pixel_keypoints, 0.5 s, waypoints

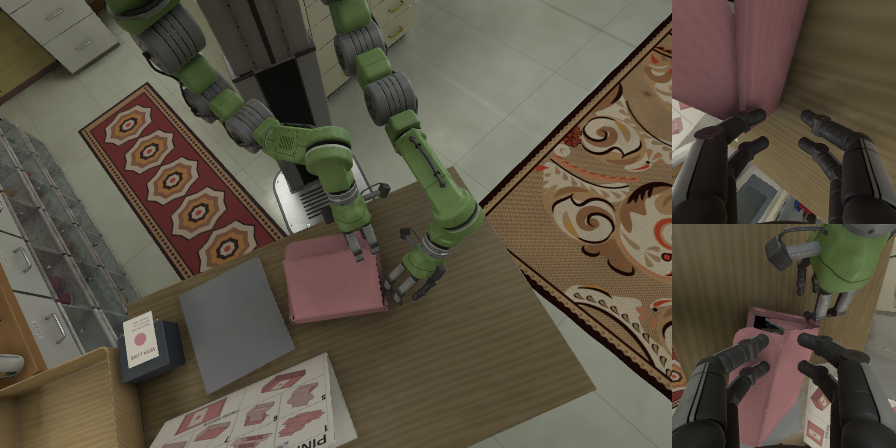R 56 46 766, 27 67 69, 30 62 -73, 31, tips 18 -24 146, 18 23 146, -18 24 147, -18 -26 147. L 161 163 822, -29 73 61, 83 -13 54, 38, tips 19 26 147, 18 -28 147, -18 -26 147, -18 26 147. Base. Camera 1771, -13 -37 -92

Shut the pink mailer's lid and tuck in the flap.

R512467504520512507530538501t500499500i500502500m500501500r500494502 L589545503575591501559600506t500500500i500501500m500500500r500500500 B502500498
